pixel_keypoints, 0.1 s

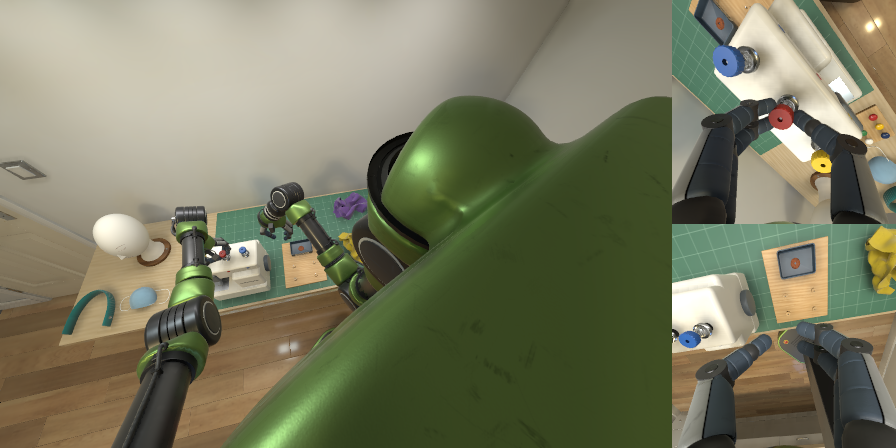R -213 44 843, 0 53 85, 99 -11 7, 27, tips 0 -22 145, 12 22 147, -12 22 146. L -439 116 860, 14 35 93, -58 79 -20, 17, tips 0 17 145, 12 -17 146, -12 -17 146. Base. Camera 1832, 0 -53 -85

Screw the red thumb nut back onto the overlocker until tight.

R435490500435517500450515500t500500500i500500500m500500500 L364532500383547502388540499t500501500i500499500m500499500 B500500500
